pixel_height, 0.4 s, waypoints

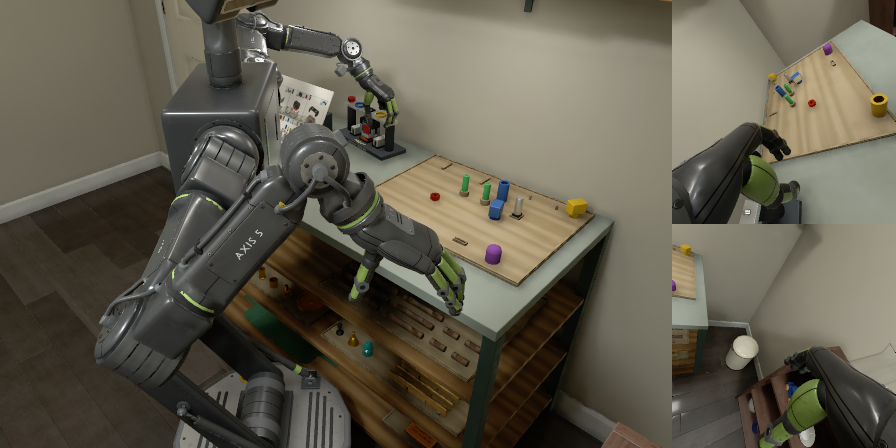R 79 442 511, 0 100 0, 100 0 -1, 96, tips 15 -12 123, 21 106 124, 4 106 125, -13 107 122, -28 104 102. L 121 629 1520, 0 100 0, -90 0 43, 38, tips 15 -20 125, 24 -73 125, 6 -73 125, -10 -40 66, -22 -39 60. Base. Camera 801, -1 55 84, 100 1 0

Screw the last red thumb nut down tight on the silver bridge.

R399290361500500500500t500500500 L376120171500500500501t500500500i500500500m500500500r500500500l500500500 B515484500
